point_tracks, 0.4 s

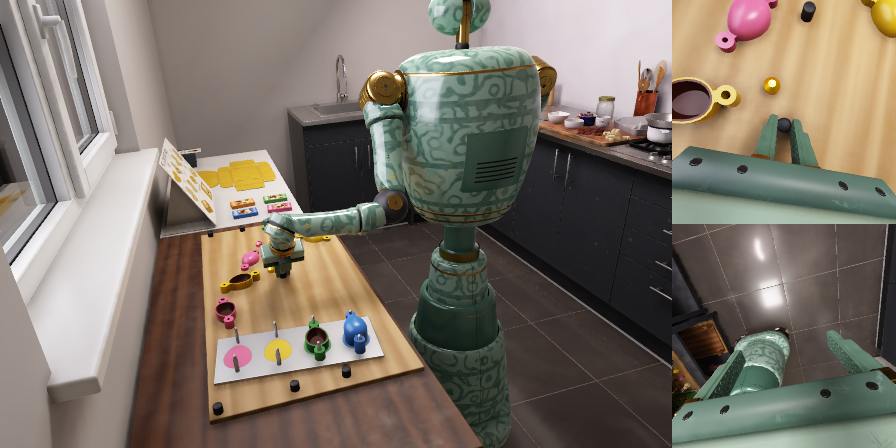R 540 -244 1923, 6 91 40, 96 -17 22, 110. L -151 135 1351, -8 60 79, 96 -18 23, 18. Base. Camera 695, -6 -91 -40
0: (469.8, 133.4, 1.875)
1: (453.8, 165.0, 1.909)
2: (482.7, 160.5, 1.938)
10: (281.4, 246.9, 1.256)
11: (288.3, 269.3, 1.356)
12: (275.2, 272.0, 1.347)
base: (0.000, 0.000, 0.000)

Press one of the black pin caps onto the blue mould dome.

0: (469.8, 133.4, 1.875)
1: (453.8, 164.9, 1.909)
2: (482.7, 160.5, 1.938)
10: (285.2, 229.7, 1.205)
11: (290.4, 254.8, 1.303)
12: (280.6, 256.7, 1.297)
